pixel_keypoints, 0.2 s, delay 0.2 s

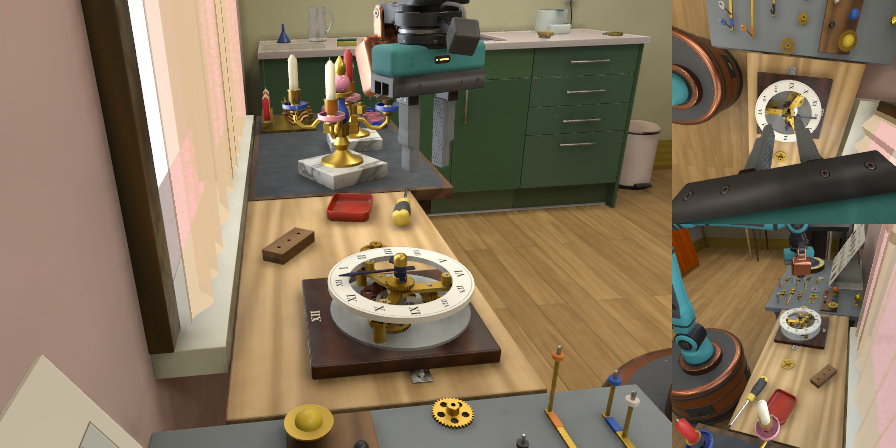R 99 -73 614, 3 92 39, -91 19 -38, 28. Camera 417, -3 -92 -39

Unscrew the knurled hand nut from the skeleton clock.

R564264562583424531543419586
